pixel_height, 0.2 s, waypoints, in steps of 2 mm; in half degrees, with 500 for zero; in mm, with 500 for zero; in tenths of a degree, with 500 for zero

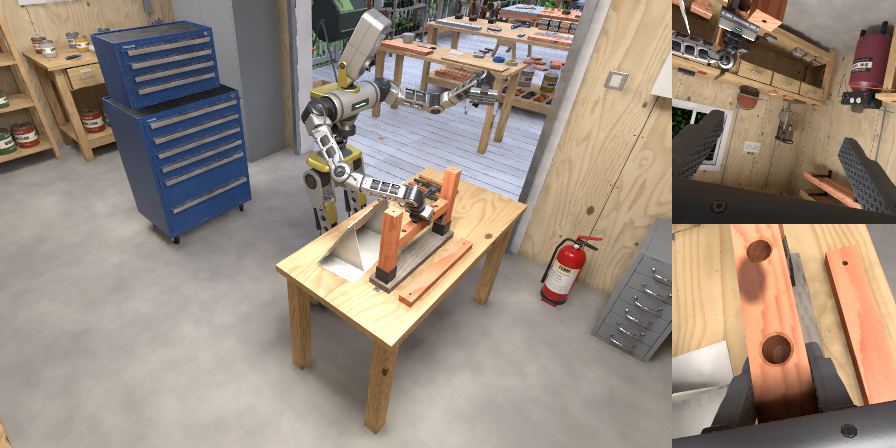R 379 973 1354, 40 81 43, 74 0 -68, 38. L 613 626 1644, -28 41 -87, 95 1 -30, 100. Base. Camera 1860, 1 59 80, 100 -2 0

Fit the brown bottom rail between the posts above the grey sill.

R423219442500500500462 L479112617 B500500500
